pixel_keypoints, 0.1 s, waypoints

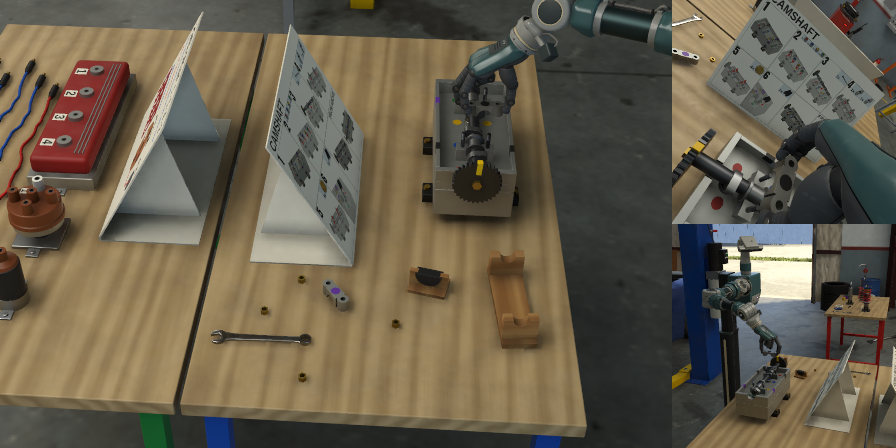R 276 -218 1941, 0 76 65, -100 -4 5, 56, tips 16 11 124, 24 79 125, 5 85 125, -10 43 56, -22 42 51. Base. Camera 1308, 0 -77 -64

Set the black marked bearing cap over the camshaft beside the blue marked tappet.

R653246504663330504630329503t501522497i499495500m502482496r500500500l500500500 B500501500
